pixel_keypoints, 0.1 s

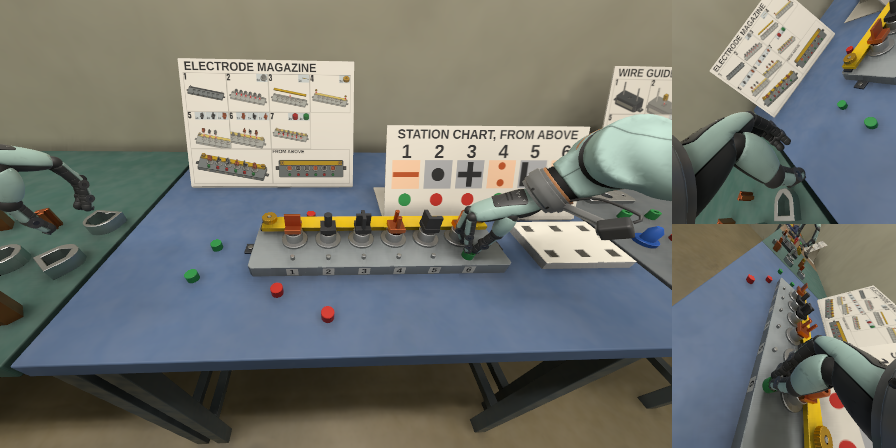R 233 39 411, -2 76 65, -94 -24 25, 0, tips 13 33 105, 18 44 106, 3 42 105. L -363 -13 322, -2 76 65, -16 64 -75, 35, tips 13 -15 105, 17 -63 106, 4 -63 105. Base. Head -3 18. Camera 344, 2 -76 -65

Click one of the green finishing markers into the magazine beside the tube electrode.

R665451520640541514624535517t500509497i500494498m501498499 L150345503209504502250466502t500501500m500499500 B500500500
